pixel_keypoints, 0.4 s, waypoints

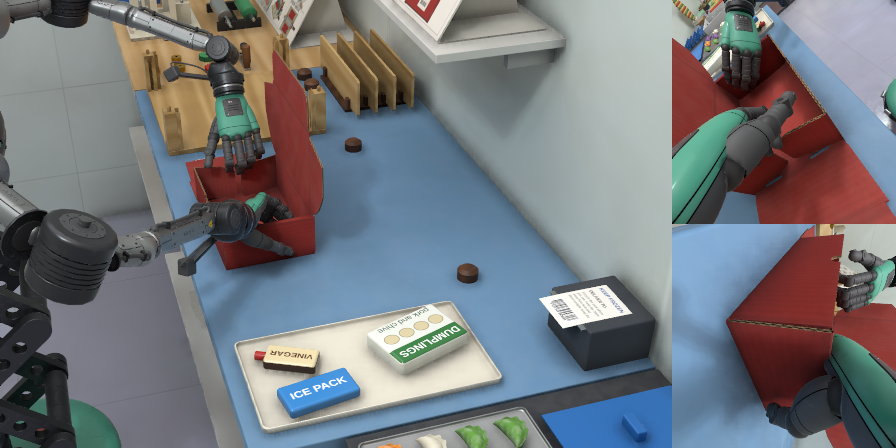R -93 34 1721, 70 43 56, -33 -51 80, 24, tips 15 27 125, 21 65 125, 4 66 125, -13 66 121, -28 68 109. L -203 -108 1905, -1 86 51, -29 -49 82, 0, tips 64 -96 80, 23 -70 100, 5 -72 105, -12 -67 99, -31 -60 86. Base. Camera 975, -1 -85 -53

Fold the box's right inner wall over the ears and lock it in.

R396504505453553505446536503t500501500i500500500m500500500l500500500 L392335502393416502395423502t500500500i501500501m500500500r500500502l500500500 B500500500
